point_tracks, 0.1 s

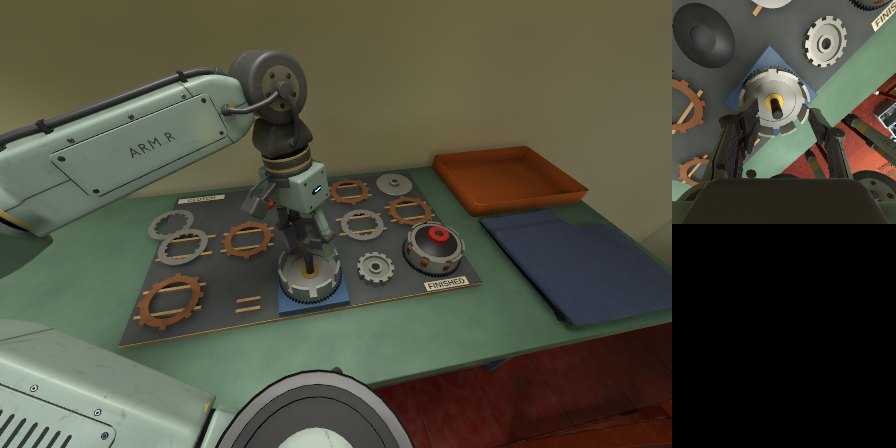R -43 33 438, 14 76 64, 79 30 -53, 64. Base. Camera 1313, 0 -70 -71
0: (293.6, 182.5, 0.362)
1: (293.3, 234.4, 0.461)
2: (329.4, 250.9, 0.416)
base: (0.000, 0.000, 0.000)

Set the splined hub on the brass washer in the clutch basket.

0: (322.0, 179.0, 0.362)
1: (310.9, 226.9, 0.469)
2: (354.2, 252.2, 0.411)
